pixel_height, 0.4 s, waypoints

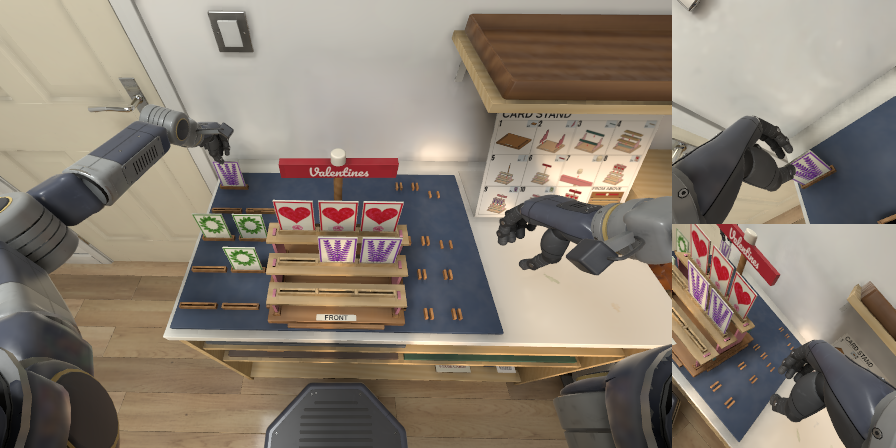R 291 401 234, 0 100 -1, -29 1 96, 32, tips 15 23 124, 21 70 126, 4 70 125, -12 71 122, -27 73 109. L -317 541 618, 0 99 10, -1 10 -99, 15, tips 15 -32 124, 24 -62 125, 6 -62 125, -10 -41 66, -21 -39 60. Base. Head 0 54. Camera 682, 0 82 58, 100 0 0

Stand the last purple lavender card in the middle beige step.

R515249281500500500501t500501500m500500500l500500500 L222158129500500500499t500500500m500500500r500500500l499500499
